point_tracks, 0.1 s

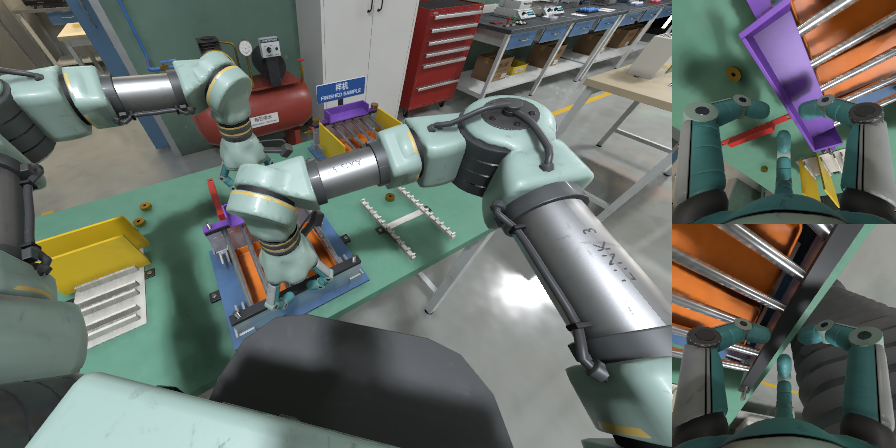R -73 124 484, 6 66 75, 49 64 -60, 34, tips 0 -25 133, 21 13 132, -21 13 133. L -192 -78 590, -2 64 77, 51 67 -54, 36, tips 0 26 133, 23 -13 133, -22 -13 133. Base. Camera 1334, 0 -66 -75
0: (284.7, 251.2, 0.394)
1: (292.4, 275.8, 0.500)
2: (303.2, 297.5, 0.468)
3: (0.000, -0.025, 0.133)
4: (0.021, 0.013, 0.132)
5: (-0.021, 0.013, 0.133)
10: (240.8, 146.6, 0.498)
11: (258.5, 197.7, 0.575)
12: (250.9, 183.8, 0.606)
13: (0.000, 0.026, 0.133)
14: (0.023, -0.013, 0.133)
15: (-0.022, -0.013, 0.133)
base: (0.000, 0.000, 0.000)

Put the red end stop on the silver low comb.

0: (307.5, 220.0, 0.386)
1: (310.4, 251.7, 0.492)
2: (322.7, 272.2, 0.459)
3: (0.000, -0.026, 0.133)
10: (219.2, 134.0, 0.506)
11: (244.4, 184.2, 0.587)
12: (228.7, 175.0, 0.609)
13: (0.000, 0.027, 0.133)
14: (0.024, -0.013, 0.133)
15: (-0.023, -0.014, 0.133)
